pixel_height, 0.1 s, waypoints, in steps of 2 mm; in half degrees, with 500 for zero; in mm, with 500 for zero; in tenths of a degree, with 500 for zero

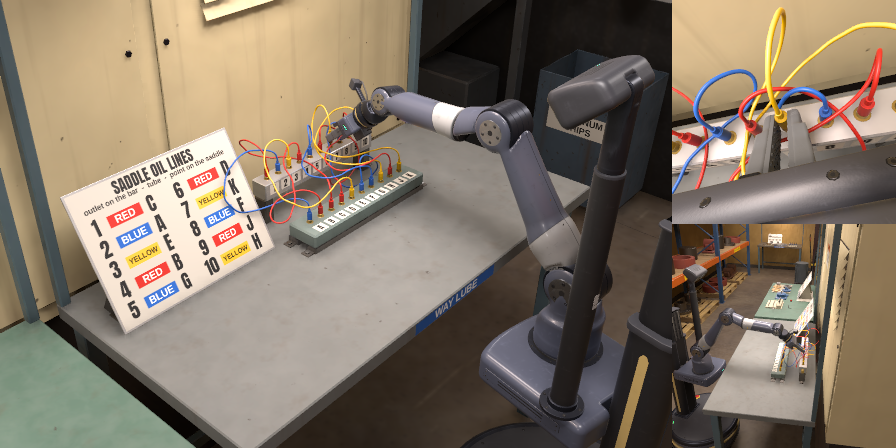R -10 924 1863, -61 65 46, 61 1 79, 10. Base. Camera 1937, 0 54 84, 100 0 0

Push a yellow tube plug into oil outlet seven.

R332137502500500500490 B500501500
